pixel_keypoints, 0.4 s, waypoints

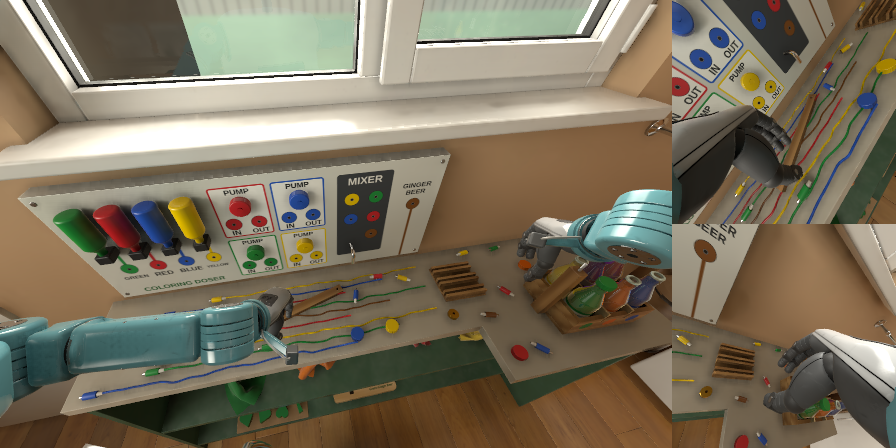R 370 76 491, 0 72 69, 37 -64 67, 45, tips 15 17 125, 21 77 126, 5 77 125. L -117 217 553, 0 72 69, -14 68 -72, 35, tips 15 -22 124, 21 -72 126, 4 -72 126. Base. Camera 640, 0 -72 -69

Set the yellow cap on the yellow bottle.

R639483459614576460616535471t500500500i500500500m500501500 L436603500442664504448631496t500500500i500500500m500499500
